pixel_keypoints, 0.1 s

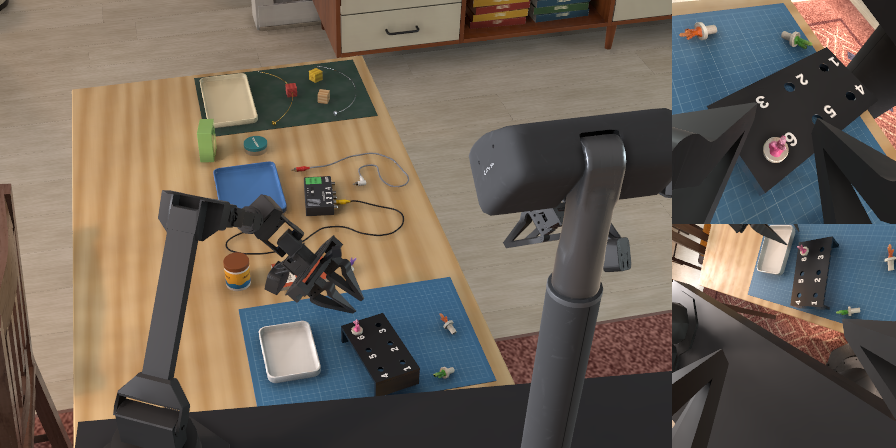R 284 27 1520, -67 50 55, 61 -5 79, 66. L 29 138 1760, 72 68 12, -42 56 -71, 33. Camera 2050, -1 -78 -63

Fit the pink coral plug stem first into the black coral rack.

R747466500 L467565506510647506522619506
